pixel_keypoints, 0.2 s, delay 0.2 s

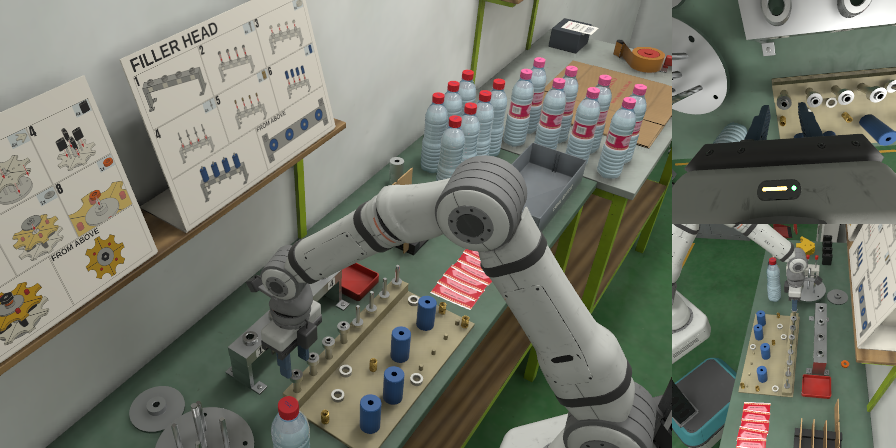R -75 252 1231, 1 78 63, 60 -51 62, 40. Base. Camera 1084, -1 -78 -63

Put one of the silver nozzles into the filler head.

R456642505449725505469694505 B500500500
